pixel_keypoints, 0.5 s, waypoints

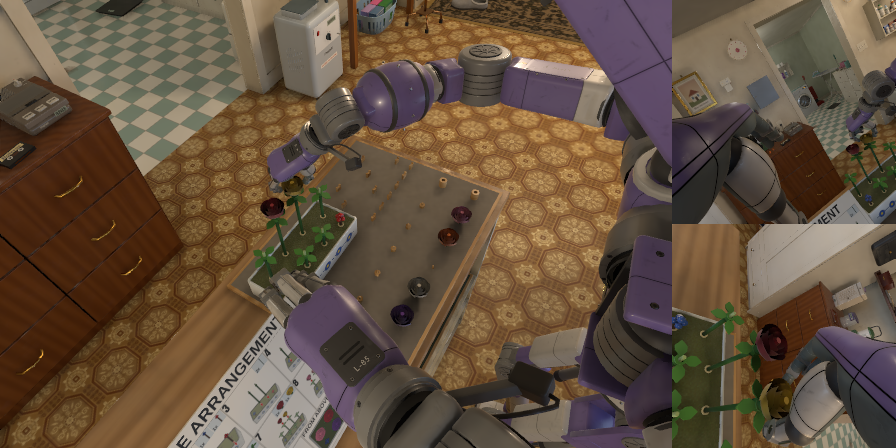R -92 -83 925, -3 30 95, -94 32 -13, 28, tips 15 17 125, 15 75 125, 7 44 71, -10 40 64. L -8 102 440, -17 22 96, 63 77 -6, 96, tips 15 12 123, 21 -106 124, 4 -106 125, -13 -107 122. Base. Camera 909, -7 -62 -78

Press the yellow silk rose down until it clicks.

R464381482479417485455428484t500498500i500504500m500500502r500500502 L517652500
